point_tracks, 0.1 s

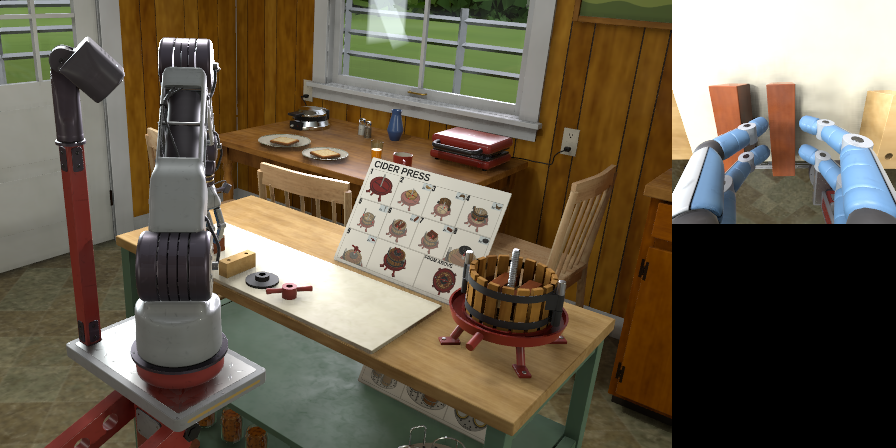R -352 35 1805, -5 93 36, 77 27 -58, 34, tips 18 -25 147, 18 25 146, -18 25 146, -18 -25 147. Base. Camera 759, 4 -93 -36
0: (202.0, 193.8, 1.761)
1: (196.4, 233.5, 1.820)
2: (209.6, 239.1, 1.789)
3: (0.018, -0.025, 0.147)
4: (0.018, 0.025, 0.146)
5: (-0.018, 0.025, 0.146)
6: (-0.018, -0.025, 0.147)
base: (0.000, 0.000, 0.000)

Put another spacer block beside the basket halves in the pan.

0: (202.1, 196.3, 1.763)
1: (196.5, 235.9, 1.823)
2: (209.6, 241.6, 1.792)
6: (-0.018, -0.024, 0.147)
